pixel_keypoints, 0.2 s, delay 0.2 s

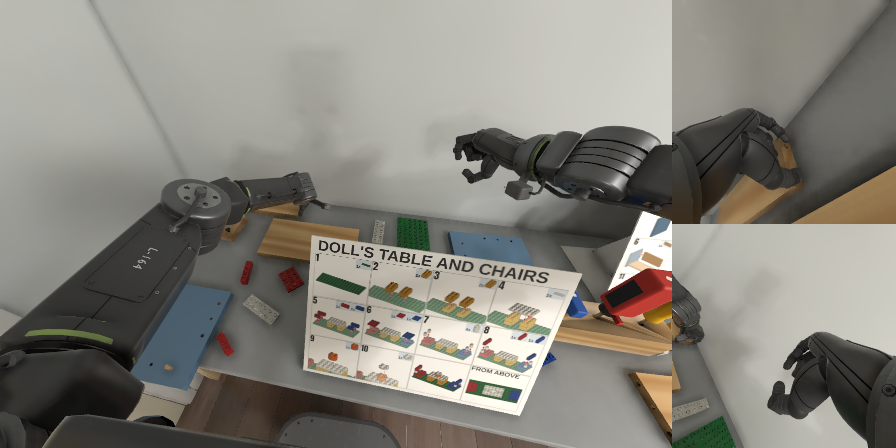R 241 -112 471, -19 25 95, -34 -93 18, 11, tips 15 23 90, 14 56 92, 5 37 62, -8 34 56, -18 33 50. L -116 -52 824, -27 62 74, -9 75 -66, 20, tips 12 -14 104, 18 -64 105, 5 -29 64, -8 -28 57, -17 -29 51. Base. Camera 1344, 0 -68 -73

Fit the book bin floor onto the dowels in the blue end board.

R677355499627425498618400501t500500500i500500500m500500500r500500499l500500499 L457434509451478512453469504t499500500i500500500r500500500l501500500 B500500500
